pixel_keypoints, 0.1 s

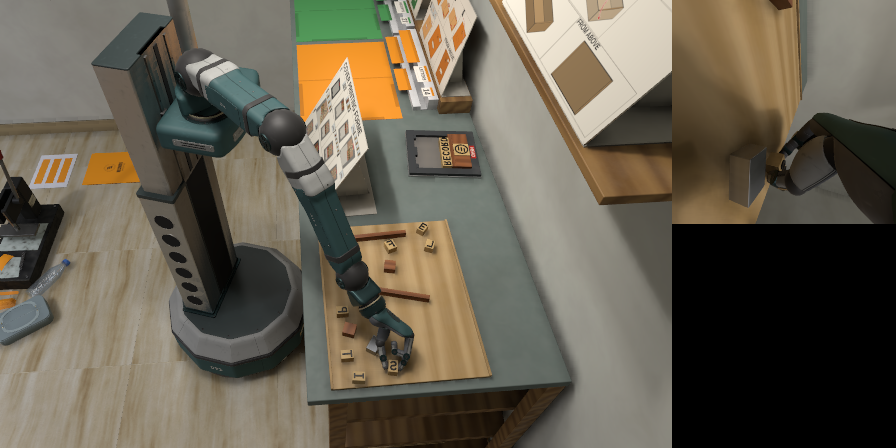R 136 330 1211, -7 99 9, 99 8 -6, 9, tips 15 29 124, 16 62 126, 7 44 66. Base. Camera 1172, 0 -63 -77

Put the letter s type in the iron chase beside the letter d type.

R561633500552706500560708500t501507499i501493498m500500500 B500500500
